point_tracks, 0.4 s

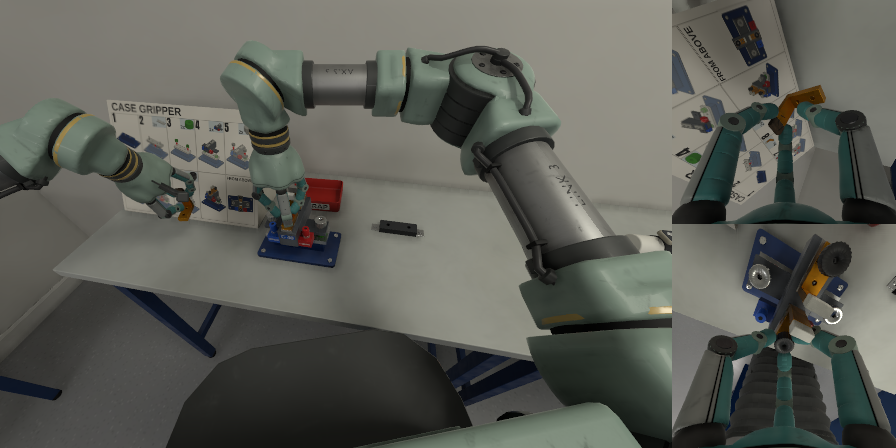R -102 -21 494, 0 69 72, 97 18 -16, 23, tips 0 -19 146, 17 9 145, -17 11 146. L -357 -65 554, -3 21 98, 5 98 -20, 24, tips 0 26 147, 16 -7 148, -16 -7 148. Base. Camera 505, 0 -69 -72
0: (274.3, 160.7, 0.407)
1: (274.9, 210.7, 0.498)
2: (294.8, 214.3, 0.491)
3: (0.000, -0.019, 0.146)
4: (0.017, 0.009, 0.145)
5: (-0.017, 0.011, 0.146)
10: (138.1, 173.0, 0.437)
11: (177.5, 203.8, 0.549)
12: (179.1, 185.2, 0.558)
13: (0.000, 0.026, 0.147)
14: (0.016, -0.007, 0.148)
15: (-0.016, -0.007, 0.148)
base: (0.000, 0.000, 0.000)

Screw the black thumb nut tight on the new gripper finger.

0: (274.3, 161.3, 0.407)
1: (279.5, 211.2, 0.497)
2: (290.6, 214.3, 0.491)
3: (0.000, -0.014, 0.144)
4: (0.011, 0.007, 0.144)
5: (-0.010, 0.005, 0.143)
10: (138.1, 173.0, 0.436)
11: (177.7, 200.7, 0.551)
12: (178.7, 188.2, 0.557)
14: (0.008, -0.006, 0.145)
15: (-0.008, -0.006, 0.145)
